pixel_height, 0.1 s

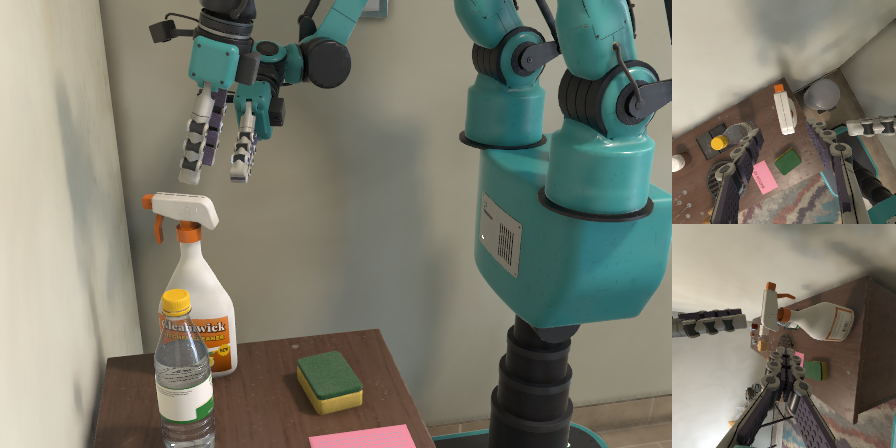R -142 352 1019, -9 43 -90, 4 91 42, 0. L -177 296 896, -26 97 3, 10 0 100, 64. Camera 616, 0 39 92, 100 0 0

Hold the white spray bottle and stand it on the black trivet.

R239170263 L196171305500500500499
